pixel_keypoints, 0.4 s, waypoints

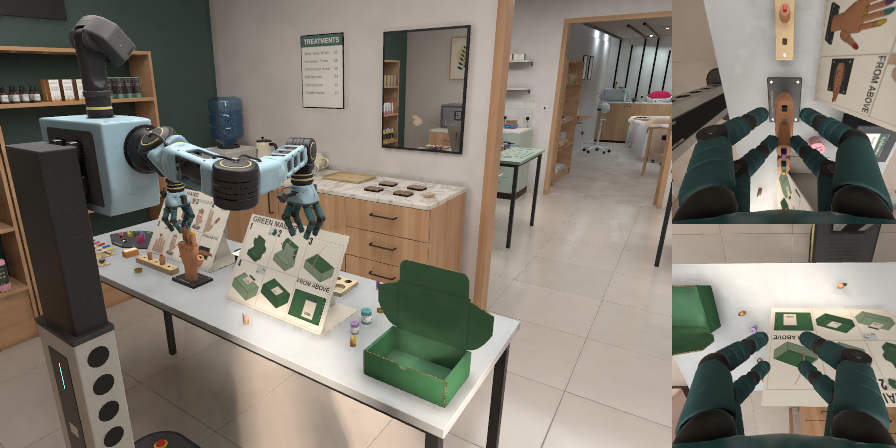R -88 20 1267, 1 95 30, -80 -17 57, 31, tips 19 -24 131, 19 24 131, -19 24 131, -19 -24 131. L -564 10 1679, 2 95 30, 60 -25 76, 32, tips 19 24 131, 19 -24 131, -19 -14 134, -19 14 134. Base. Camera 1515, -1 -95 -30

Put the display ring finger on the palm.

R466445500475512498459507502t500500500i500500499m500500499r500500499 L341460502m500513496r500486495 B500500500
